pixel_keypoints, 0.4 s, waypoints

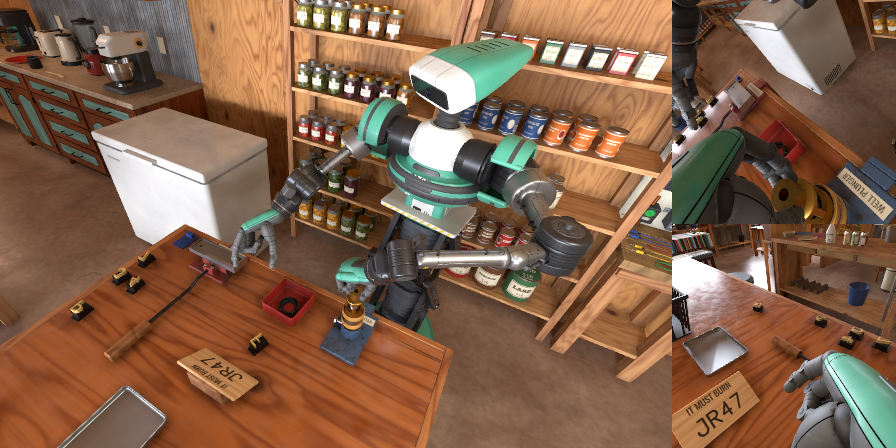R -197 92 799, -4 100 0, -100 -4 -3, 48, tips 15 3 125, 15 90 126, 7 43 74, -10 41 66, -21 40 59. L 50 163 793, -3 78 63, 72 46 -53, 19, tips 16 -30 124, 24 -64 125, 7 -65 125, -10 -43 56, -22 -42 51. Base. Camera 794, 6 -78 -62

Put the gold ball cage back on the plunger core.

R420481500t501500500i500500500m500500500r500500499l500500500 L525547505520607502521595500t502465483i497519493m499518492r500500500l500500500 B500500500
